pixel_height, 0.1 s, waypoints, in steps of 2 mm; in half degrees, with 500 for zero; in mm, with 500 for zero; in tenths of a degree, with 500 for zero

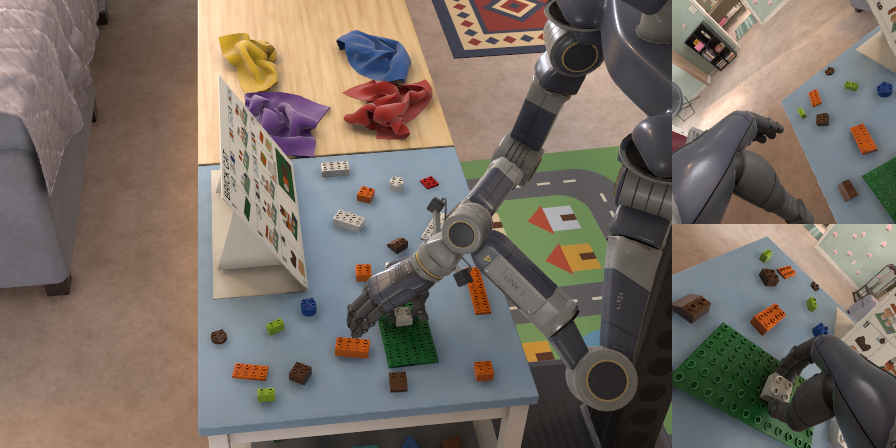R 116 1350 1257, 0 100 0, -99 0 -13, 26, tips 15 26 124, 23 67 125, 6 67 125, -10 42 56, -22 41 51. L 76 1173 1079, 0 100 0, 99 0 11, 96, tips 15 12 123, 21 -106 124, 4 -106 125, -13 -107 122, -28 -104 102. Base. Camera 2138, -1 66 75, 100 1 0

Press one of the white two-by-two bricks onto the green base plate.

R402312393500500501486t503528490i499486496m500487495r500499501l500500500 L388317482
